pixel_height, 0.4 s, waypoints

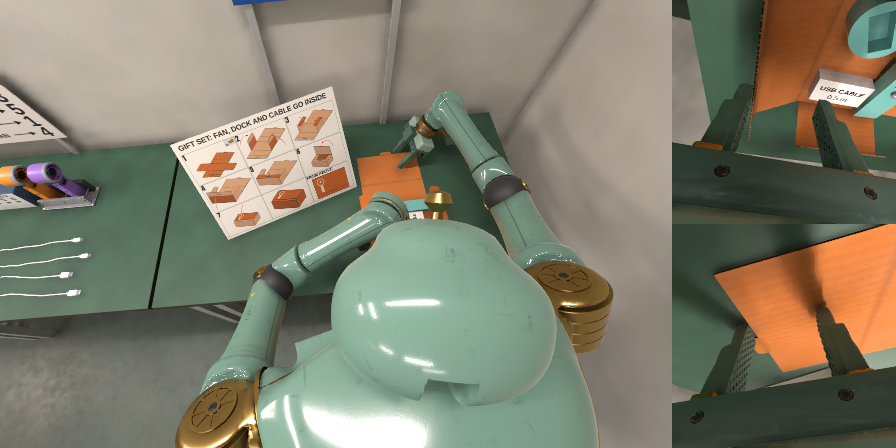R 158 787 602, -49 87 -9, 11 -4 -99, 53. L 151 718 284, 42 90 9, -11 -5 99, 53. Base. Camera 804, -5 90 43, 100 6 0

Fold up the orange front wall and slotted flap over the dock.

R398157015499500500499 L407217101501500500499 B500500500
